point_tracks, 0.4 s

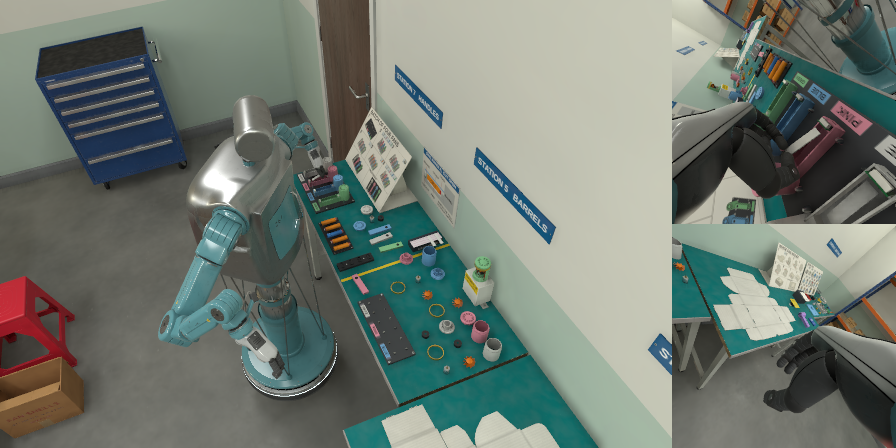R -178 383 1338, 8 70 71, 74 44 -51, 38, tips 15 20 125, 21 73 125, 4 73 125. L -64 -231 2316, 31 61 73, -34 -65 68, 2, tips 18 -34 106, 19 -56 108, 6 -44 64. Base. Camera 1536, -7 -70 -71
0: (261.3, 340.1, 1.252)
1: (262.5, 357.2, 1.353)
2: (276.8, 369.7, 1.323)
3: (0.015, 0.020, 0.125)
4: (0.021, 0.073, 0.125)
5: (0.004, 0.073, 0.125)
10: (312.7, 156.0, 2.228)
11: (320.7, 172.6, 2.323)
12: (322.2, 175.3, 2.309)
13: (0.018, -0.034, 0.106)
14: (0.019, -0.056, 0.108)
15: (0.006, -0.044, 0.064)
base: (0.000, 0.000, 0.000)

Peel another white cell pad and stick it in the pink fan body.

0: (261.4, 340.0, 1.252)
1: (262.6, 357.1, 1.353)
2: (276.8, 369.7, 1.323)
10: (313.1, 157.2, 2.232)
11: (321.1, 173.9, 2.327)
12: (322.4, 176.4, 2.313)
13: (0.018, -0.036, 0.105)
14: (0.019, -0.052, 0.106)
15: (0.007, -0.045, 0.064)
